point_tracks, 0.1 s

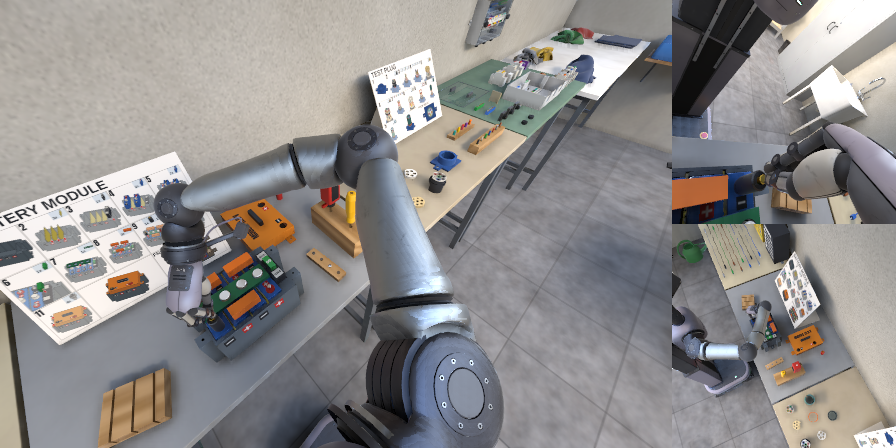R -232 161 480, 1 67 75, -4 75 -67, 0, tips 13 35 105, 20 41 105, 5 42 105, -8 34 53. Base. Head -48 49. Camera 643, 0 -66 -75
0: (176.8, 278.1, 0.390)
1: (208.7, 306.7, 0.487)
2: (204.7, 317.4, 0.473)
3: (0.013, 0.035, 0.105)
4: (0.020, 0.041, 0.105)
5: (0.005, 0.042, 0.105)
6: (-0.008, 0.034, 0.053)
base: (0.000, 0.000, 0.000)
head: (-0.844, 0.847)

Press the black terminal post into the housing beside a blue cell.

0: (177.9, 278.7, 0.393)
1: (209.4, 307.1, 0.489)
2: (205.5, 317.7, 0.476)
3: (0.014, 0.039, 0.103)
4: (0.020, 0.039, 0.105)
5: (0.005, 0.040, 0.104)
6: (-0.008, 0.035, 0.052)
head: (-0.842, 0.845)
